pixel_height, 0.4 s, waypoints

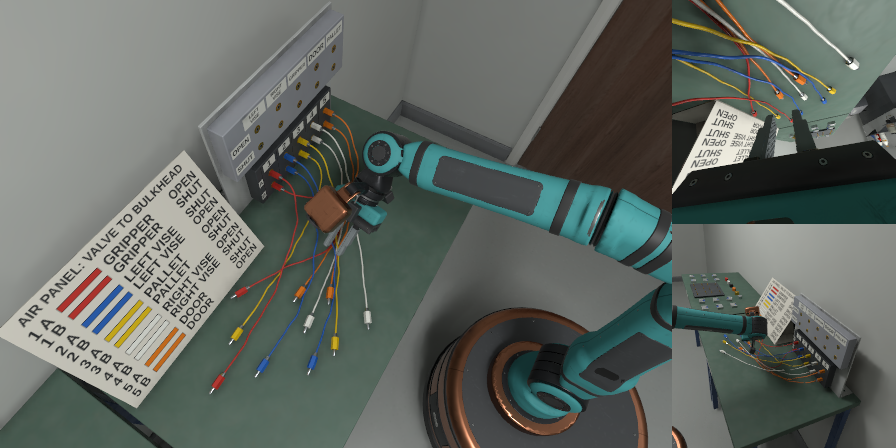R 12 788 392, -46 72 -52, 76 1 -65, 23. Camera 897, 2 87 49, 100 -2 0

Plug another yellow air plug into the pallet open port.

R336326068506436495500
